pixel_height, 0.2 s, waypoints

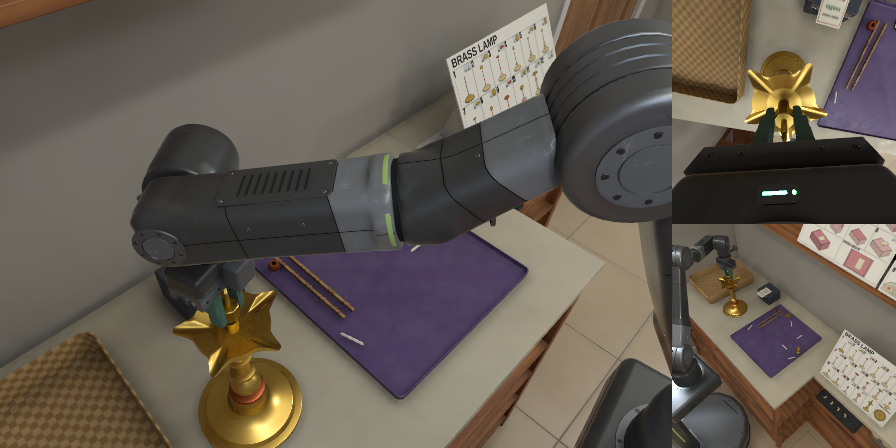R -133 557 386, 0 100 0, 48 0 88, 25. Base. Camera 835, 1 72 69, 100 -1 0

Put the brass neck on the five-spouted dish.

R226309272500500500475 B500500500
